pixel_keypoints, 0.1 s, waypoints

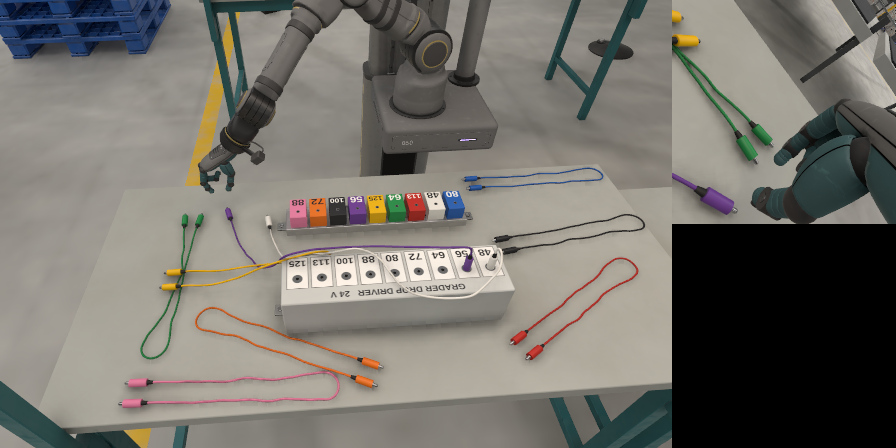R -264 -81 994, -1 67 74, -98 14 -14, 14, tips 13 21 104, 13 58 105, 5 37 62. Base. Camera 748, -1 -69 -72

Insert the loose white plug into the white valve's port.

R384403457403450478391452481t501501500i500500500m500500500
